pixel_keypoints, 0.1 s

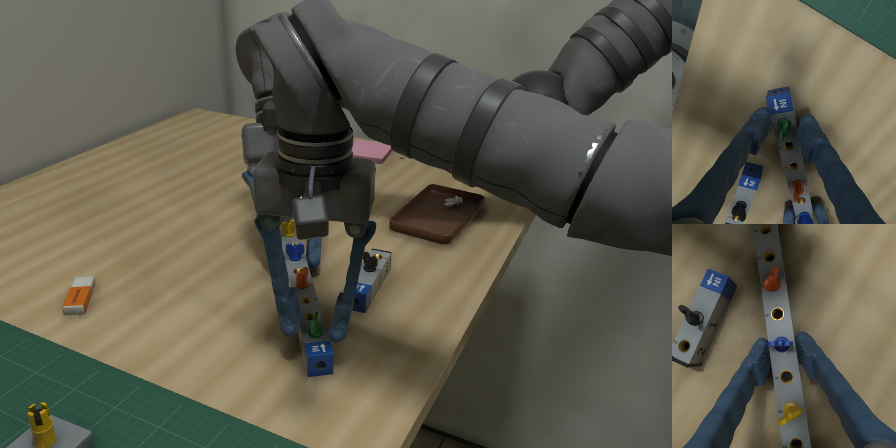R -50 41 769, 9 100 -4, -98 8 -17, 24. L -20 92 617, -1 89 46, -98 -9 15, 29. Camera 1207, 1 -89 -46

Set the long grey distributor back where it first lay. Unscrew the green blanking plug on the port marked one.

R449402500466549497449551502 L478472499461623518496656480
